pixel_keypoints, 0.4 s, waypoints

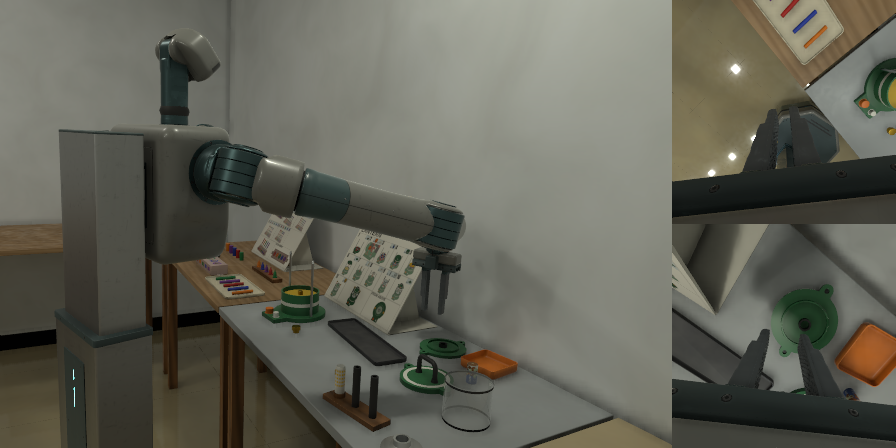R 278 241 1526, -5 99 16, 83 13 -54, 40. L -444 -40 1798, -5 99 16, 100 5 -5, 16. Base. Camera 1348, 4 -99 -16

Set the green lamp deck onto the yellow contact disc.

R610592491598648493617657490 L369428500374482500363481500 B500500500
